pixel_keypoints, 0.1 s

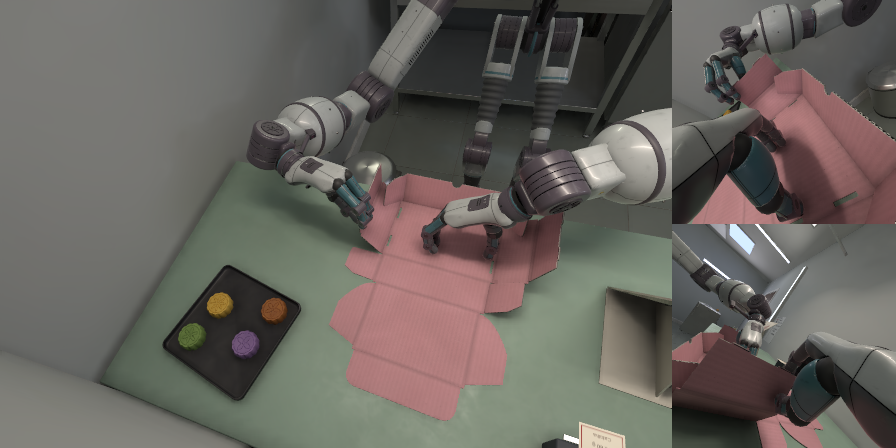R 49 -15 818, 58 75 32, 45 3 -89, 16, tips 22 42 150, 30 75 152, 6 82 153. L 267 49 836, 9 68 73, 94 19 -29, 90, tips 22 -3 153, 31 -112 154, 6 -113 155. Base. Camera 1654, -14 -55 -82

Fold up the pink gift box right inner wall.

R475449480501512499513516495t500496502i500502502m500499501 L629477512651544507596528512t500500500i502495500m500500500
